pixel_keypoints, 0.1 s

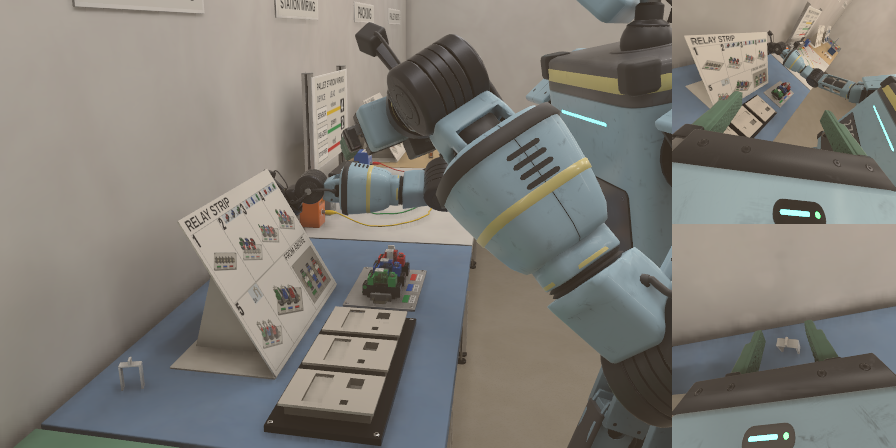R -219 25 1586, -78 54 31, 20 -26 95, 56. L 70 -112 798, -10 7 99, 92 -37 12, 110. Base. Camera 542, -3 -96 -28

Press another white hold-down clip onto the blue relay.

R447478500 L578327500 B500500500
